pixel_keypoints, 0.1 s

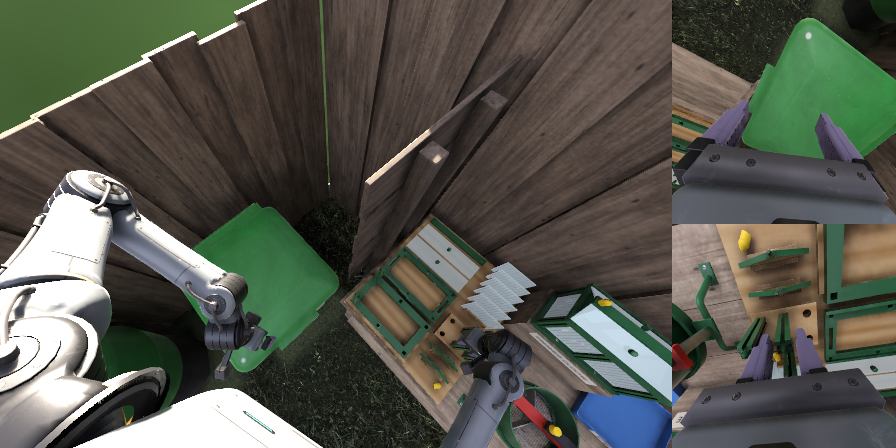R 408 378 796, 0 40 92, -68 -67 29, 34. L -226 304 723, 0 40 92, -88 -44 19, 94. Base. Camera 1019, 0 -40 -92

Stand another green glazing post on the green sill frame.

R650682508636690507622669507 L405658500 B500500500
